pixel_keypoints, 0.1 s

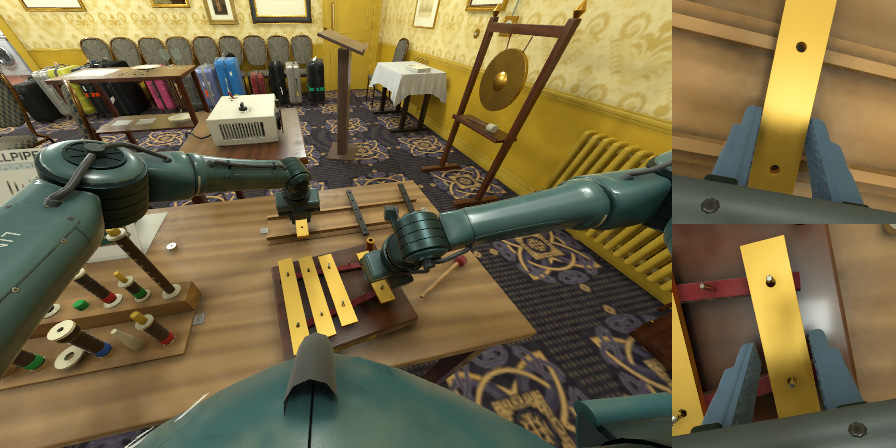R 94 112 499, -11 45 89, 95 -22 23, 37. L -106 -15 681, -6 45 89, 98 -13 13, 34. Base. Camera 502, 0 -73 -69

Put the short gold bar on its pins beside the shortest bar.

R566522480535558487555550482 L460440444467476450459478456 B500500500
